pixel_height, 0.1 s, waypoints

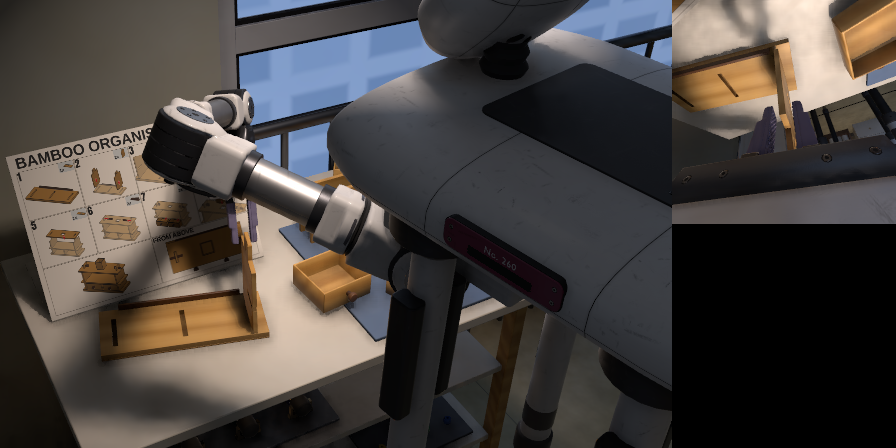R -131 931 1271, 11 90 -43, 97 0 25, 22. Base. Camera 1081, 2 58 82, 100 -3 0

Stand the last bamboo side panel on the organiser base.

R242220174500500500500 B500500500
